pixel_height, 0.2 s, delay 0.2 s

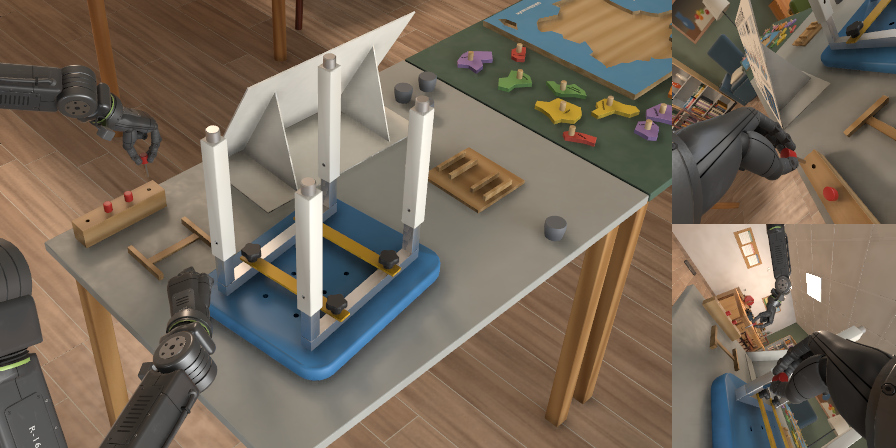R -206 1071 1053, 20 66 72, -34 -65 68, 7, tips 12 27 104, 19 45 105, 5 49 105, -9 36 47, -18 35 43. L -344 1081 1418, 1 100 1, -80 1 -61, 8, tips 13 -27 104, 20 -46 105, 6 -49 105, -9 -35 47, -18 -35 43. Base. Camera 1203, 1 66 75, 100 -1 0

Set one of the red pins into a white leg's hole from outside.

R189286137505500459493t500510497i499496498m500493497r500499500l500500500 L144156122500500500492t501489497i499504498m499507497r500500500l500500500
